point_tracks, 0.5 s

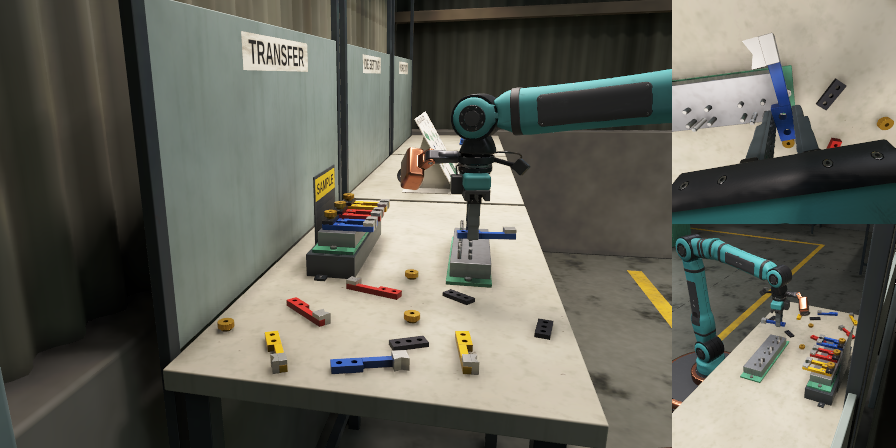R 270 15 1064, 2 97 25, -14 25 -96, 22. Base. Camera 406, -2 -96 -26
0: (474.1, 170.5, 1.033)
1: (470.1, 227.8, 1.083)
2: (472.3, 233.4, 1.044)
base: (0.000, 0.000, 0.000)

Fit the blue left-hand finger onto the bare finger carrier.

0: (469.3, 178.2, 1.073)
1: (466.8, 234.4, 1.114)
2: (466.8, 237.1, 1.095)
